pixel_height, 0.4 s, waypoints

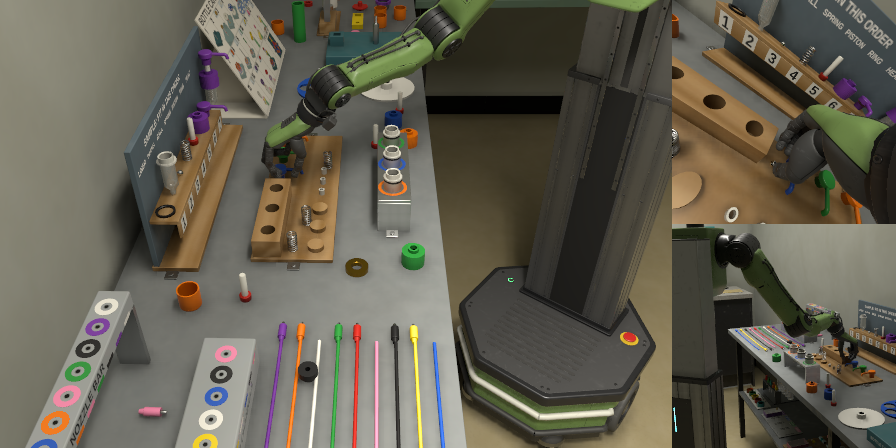R -130 808 1204, 0 100 0, -100 0 4, 19, tips 15 30 124, 24 64 125, 6 64 125, -10 40 66. Base. Camera 857, -2 62 78, 100 3 0

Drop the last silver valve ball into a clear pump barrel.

R288180026500495500501t500499500m500500500r500500500 B500500500
